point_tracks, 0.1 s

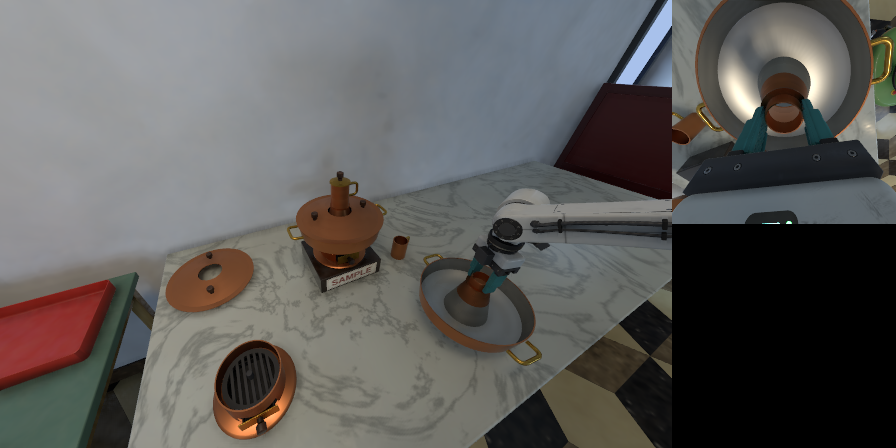R 392 150 603, 0 80 60, 18 58 -79, 49. Base. Camera 664, 0 -80 -60
0: (500.1, 245.5, 0.531)
1: (472.0, 269.1, 0.630)
2: (490.0, 289.2, 0.575)
base: (0.000, 0.000, 0.000)

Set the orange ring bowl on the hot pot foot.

0: (492.2, 240.5, 0.502)
1: (464.6, 267.5, 0.597)
2: (481.5, 285.1, 0.551)
